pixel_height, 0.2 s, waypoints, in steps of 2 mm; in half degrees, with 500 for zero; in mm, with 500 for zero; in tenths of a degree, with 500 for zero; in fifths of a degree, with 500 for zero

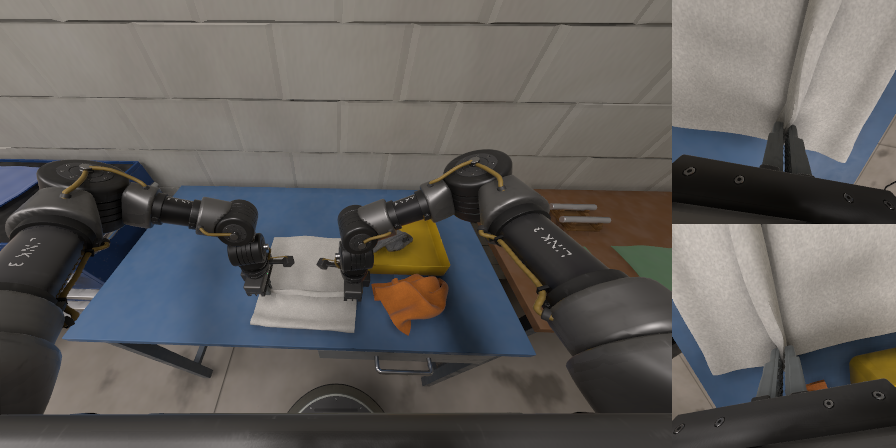R 46 643 297, 0 100 0, 5 0 100, 5. L -209 643 309, 0 100 -1, -3 -1 -100, 4. Base. Head 0 48. Camera 1515, 0 74 67, 100 0 0

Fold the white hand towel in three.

R351292436500500500499 L267289436500500500496 B500500500
